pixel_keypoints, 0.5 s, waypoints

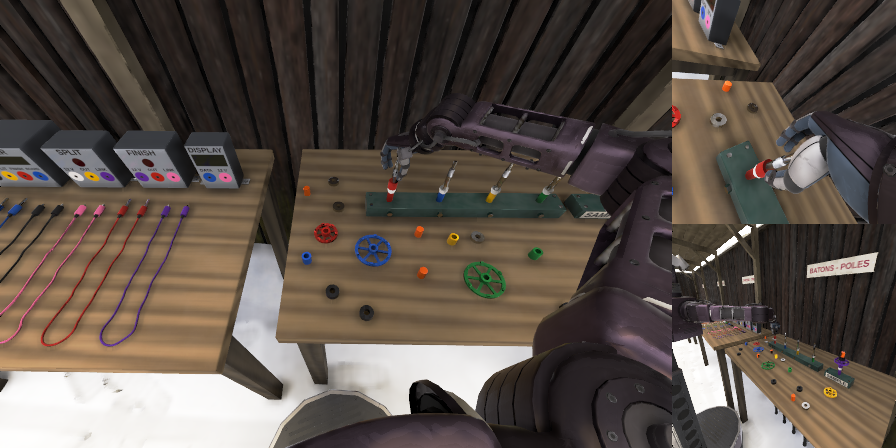R 135 -126 632, 0 61 79, -45 -71 55, 34, tips 13 16 104, 20 62 105, 5 62 105, -9 36 48, -18 35 44. Base. Camera 557, 0 -62 -79

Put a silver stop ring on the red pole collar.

R526366540531444529515418538t500493500i500508500m500508500r501497507l500498505 B500500500
